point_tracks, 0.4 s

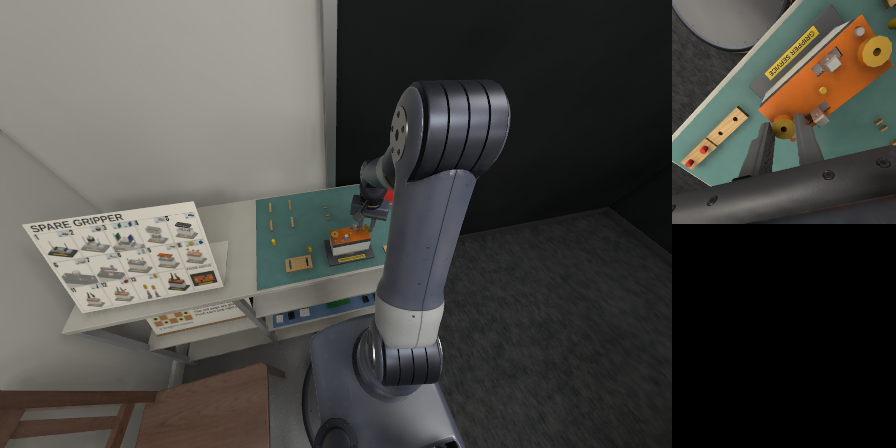R 101 10 754, -1 62 78, -97 -18 13, 24. Base. Head -13 52. Camera 733, 1 -62 -79
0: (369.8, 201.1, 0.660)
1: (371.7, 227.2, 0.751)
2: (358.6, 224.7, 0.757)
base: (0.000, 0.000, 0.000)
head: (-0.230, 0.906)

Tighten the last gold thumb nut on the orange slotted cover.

0: (369.5, 201.0, 0.660)
1: (367.9, 226.8, 0.752)
2: (362.2, 225.0, 0.757)
